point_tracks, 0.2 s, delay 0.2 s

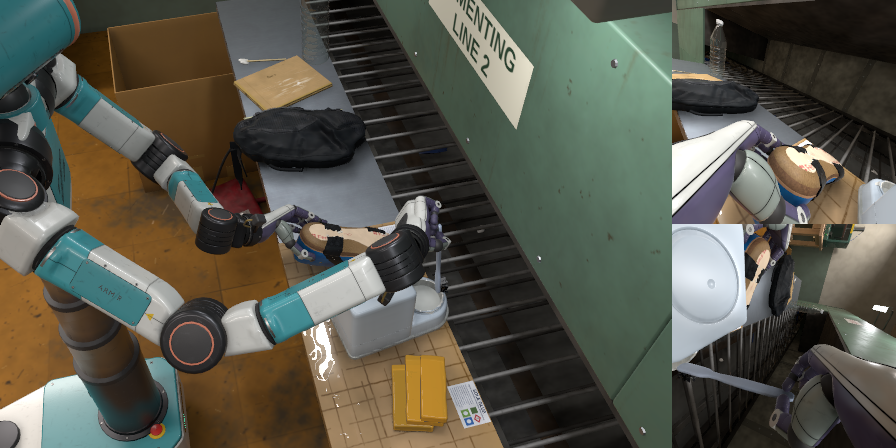R 189 12 1152, 79 8 61, -41 -67 62, 0, tips 18 37 103, 19 58 104, 7 32 73, -8 30 66, -17 31 59. L -44 32 1347, 79 53 30, -24 72 -65, 71, tips 15 -5 122, 22 -94 122, 4 -87 123, -12 -84 120, -28 -85 106. Camera 1107, 1 -67 -75
0: (391.7, 224.7, 1.078)
1: (443.7, 233.7, 1.146)
2: (437.9, 226.1, 1.158)
3: (0.018, 0.037, 0.103)
4: (0.019, 0.058, 0.104)
5: (0.007, 0.032, 0.073)
6: (-0.008, 0.030, 0.066)
7: (-0.017, 0.031, 0.059)
10: (266.9, 207.6, 1.311)
11: (308.4, 254.9, 1.318)
12: (319.6, 222.7, 1.376)
13: (0.015, -0.005, 0.122)
14: (0.022, -0.094, 0.122)
15: (0.004, -0.087, 0.123)
16: (-0.012, -0.084, 0.120)
17: (-0.028, -0.085, 0.106)

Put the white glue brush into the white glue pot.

0: (374.7, 244.5, 1.092)
1: (428.1, 246.0, 1.159)
2: (422.2, 238.4, 1.171)
3: (0.018, 0.038, 0.102)
4: (0.020, 0.053, 0.101)
6: (-0.008, 0.030, 0.065)
7: (-0.016, 0.031, 0.060)
10: (267.0, 207.6, 1.311)
11: (309.4, 252.2, 1.322)
12: (318.8, 225.4, 1.371)
13: (0.016, -0.023, 0.120)
14: (0.021, -0.080, 0.124)
15: (0.004, -0.084, 0.123)
16: (-0.012, -0.083, 0.120)
